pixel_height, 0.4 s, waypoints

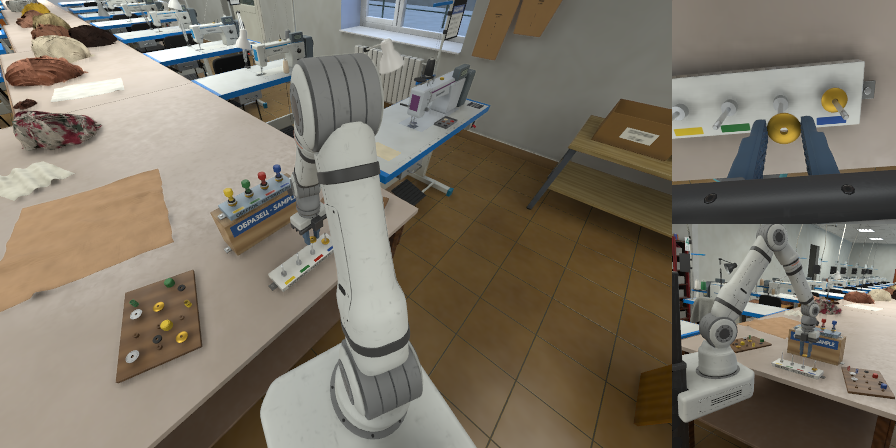R -79 630 533, 0 100 0, 71 0 71, 29. Base. Camera 730, 0 73 69, 100 0 0

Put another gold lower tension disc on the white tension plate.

R310239092500500500487 B500500500
